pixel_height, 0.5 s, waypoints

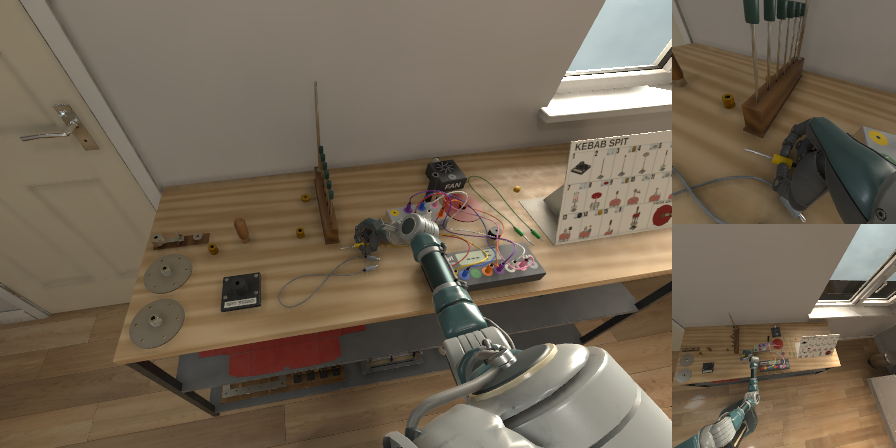R 66 727 542, -48 87 -12, -23 1 97, 1, tips 17 34 107, 21 56 109, 6 45 62, -10 44 55, -22 42 51. Base. Camera 740, 0 76 65, 100 0 0

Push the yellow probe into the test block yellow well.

R358245007499501503499t501508496i500491495m500500500r500499500l501499501 B500500500
